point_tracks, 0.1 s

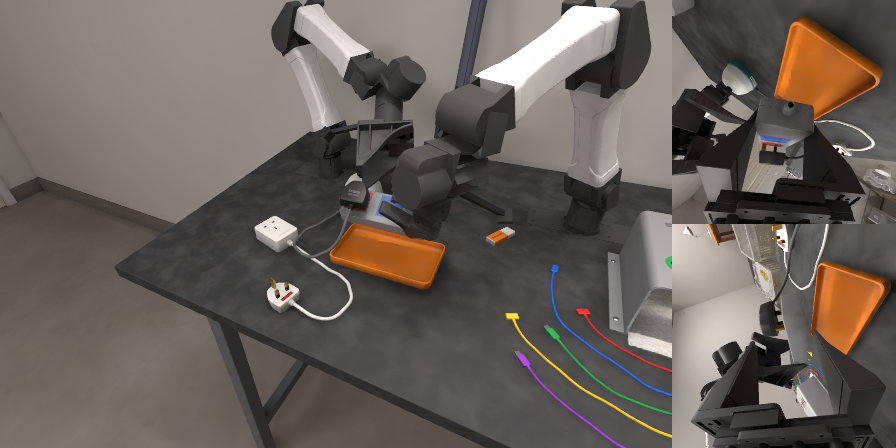R 50 -96 716, -9 89 -45, 18 46 87, 75. L 143 -7 668, -36 25 90, -35 86 -38, 60. Camera 1297, -6 -81 -58
0: (365.4, 123.0, 0.769)
1: (358.3, 156.7, 0.674)
2: (364.5, 185.7, 0.757)
10: (461.0, 197.7, 0.560)
11: (410.1, 238.5, 0.653)
12: (422.4, 199.9, 0.683)

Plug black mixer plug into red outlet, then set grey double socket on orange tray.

0: (365.6, 125.7, 0.770)
1: (358.5, 159.4, 0.675)
2: (364.7, 188.2, 0.757)
10: (461.0, 197.7, 0.560)
11: (410.9, 236.0, 0.655)
12: (421.7, 202.3, 0.681)
